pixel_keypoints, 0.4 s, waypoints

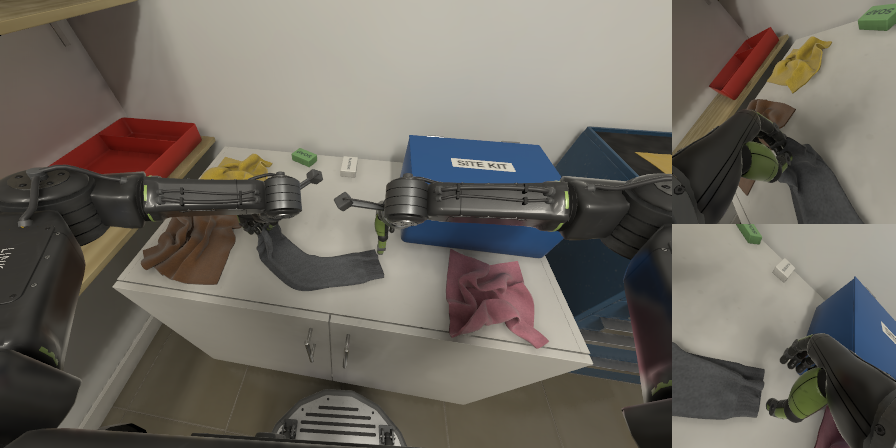R 107 35 607, -1 73 69, 14 -68 72, 54, tips 15 12 124, 21 81 125, 4 82 125, -13 82 122, -28 84 110. L -173 7 644, -5 62 79, 74 55 -38, 0, tips 16 -46 121, 20 -60 125, 5 -57 124, -12 -54 121, -27 -56 110. Base. Head 3 49. Camera 574, 0 -66 -75

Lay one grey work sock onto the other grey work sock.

R551461500543539496544502504t500500500i500500500m500500500r500500500l500500500 L426454483436507487431501487t503477487i499518493m500507497r500500500l500501500 E500500
